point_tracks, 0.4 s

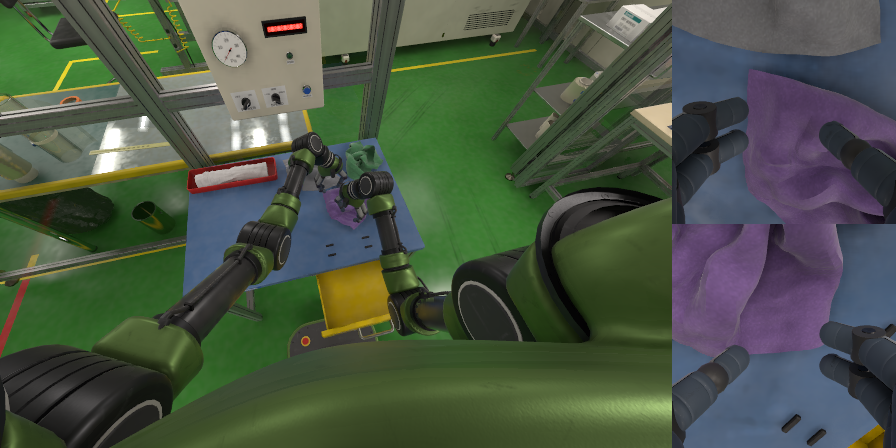R 52 -41 858, 0 46 89, 83 50 -26, 44, tips 0 -31 146, 12 31 147, -12 30 147. L -20 -150 916, 0 46 89, 96 -24 13, 45, tips 0 32 146, 12 -30 147, -12 -30 147. Base. Camera 1608, 0 -47 -89
0: (350.9, 193.3, 0.752)
1: (341.7, 207.8, 0.867)
2: (356.3, 216.2, 0.850)
3: (0.000, -0.031, 0.146)
4: (0.012, 0.031, 0.147)
5: (-0.012, 0.030, 0.147)
10: (329.3, 164.4, 0.810)
11: (337.7, 183.4, 0.920)
12: (322.0, 187.0, 0.912)
13: (0.000, 0.032, 0.146)
14: (0.012, -0.030, 0.147)
15: (-0.012, -0.030, 0.147)
base: (0.000, 0.000, 0.000)

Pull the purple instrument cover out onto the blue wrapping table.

0: (351.1, 198.0, 0.772)
1: (342.1, 211.6, 0.886)
2: (356.3, 219.9, 0.869)
3: (0.000, -0.031, 0.145)
10: (329.9, 168.7, 0.830)
11: (338.1, 186.8, 0.941)
12: (322.7, 190.3, 0.932)
13: (0.000, 0.032, 0.145)
14: (0.012, -0.031, 0.147)
